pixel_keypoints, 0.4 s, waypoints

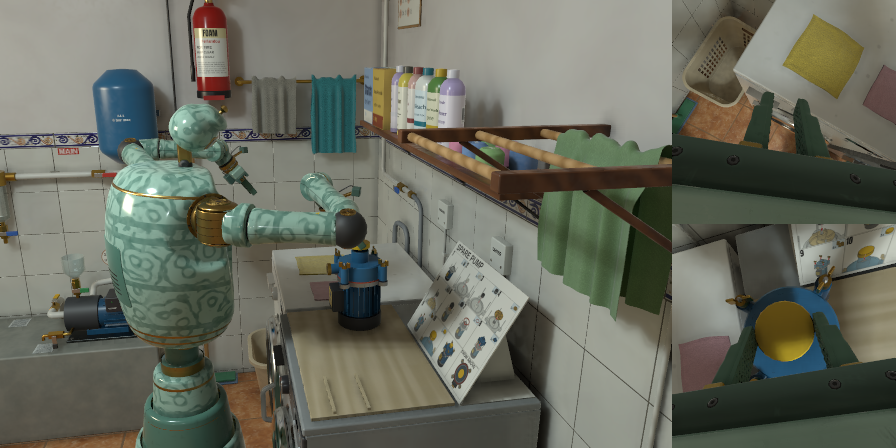R 66 50 1688, 58 75 33, 18 28 -94, 58. L -319 -126 2192, 55 67 49, 47 24 -85, 22. Base. Camera 797, 0 -96 -28

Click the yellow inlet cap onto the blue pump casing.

R499481502520522498524532504 L395415500 B500500500
